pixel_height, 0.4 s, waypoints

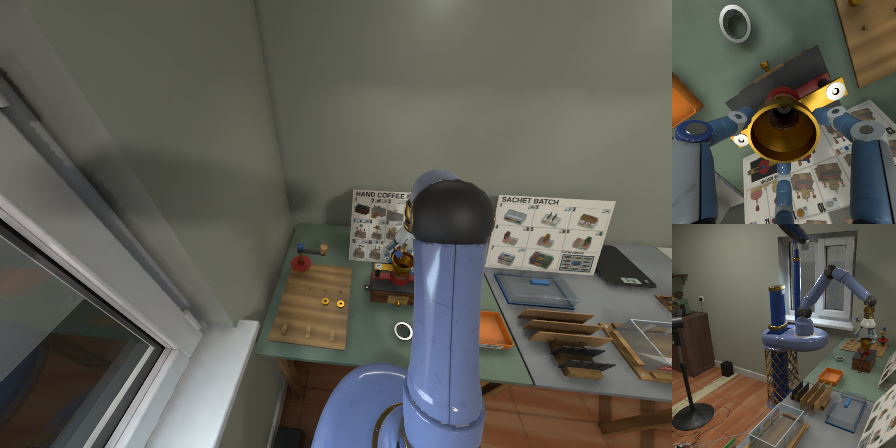R 226 604 491, 0 100 0, -41 0 91, 72, tips 0 -44 146, 38 22 146, -37 22 146. Base. Head 0 42. Camera 783, 0 67 74, 100 0 0

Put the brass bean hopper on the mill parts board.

R400253220500500500485t500523494i472483490m527484491 B500500500 E500499
